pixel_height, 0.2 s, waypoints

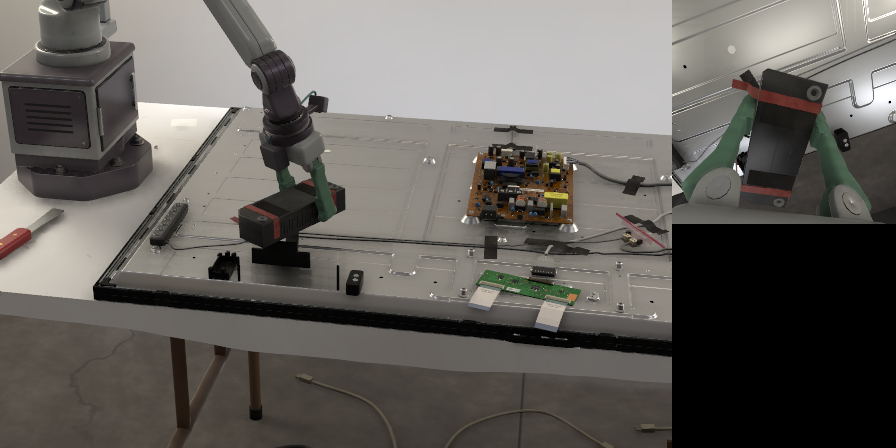R -42 692 1458, 19 96 20, 71 0 -70, 61. Camera 809, 0 45 89, 100 0 0

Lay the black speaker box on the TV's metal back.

R304191118500464500490
